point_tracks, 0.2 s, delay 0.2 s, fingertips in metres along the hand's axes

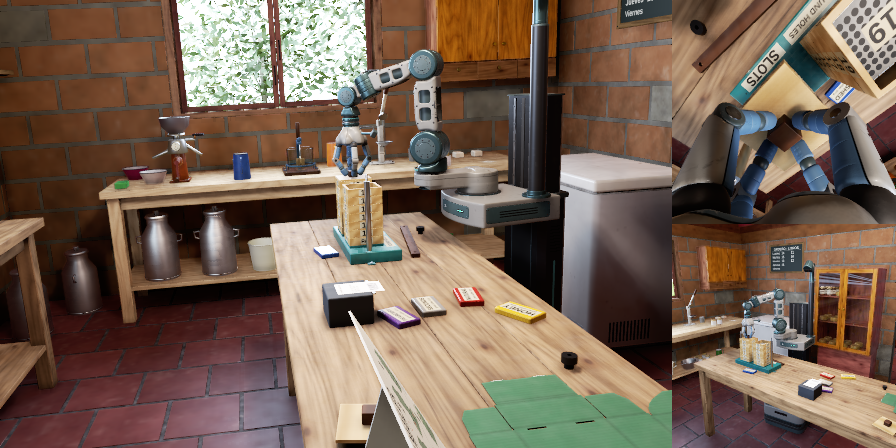R 60 -188 2167, 4 97 22, -99 7 -12, 32, tips 0 -25 156, 26 0 157, 0 26 157, -25 0 157. Base. Camera 567, -5 -97 -22
0: (350.4, 136.2, 2.141)
1: (358.9, 169.7, 2.171)
2: (344.5, 170.6, 2.164)
3 thumb: (0.000, -0.025, 0.156)
4 index: (0.026, 0.000, 0.157)
5 middle: (0.000, 0.026, 0.157)
6 ring: (-0.025, 0.000, 0.157)
base: (0.000, 0.000, 0.000)

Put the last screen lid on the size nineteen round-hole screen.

0: (344.4, 127.9, 2.127)
1: (356.1, 161.4, 2.160)
2: (335.3, 162.8, 2.147)
3 thumb: (0.000, -0.038, 0.157)
4 index: (0.037, 0.000, 0.157)
5 middle: (0.000, 0.037, 0.157)
6 ring: (-0.038, 0.000, 0.157)
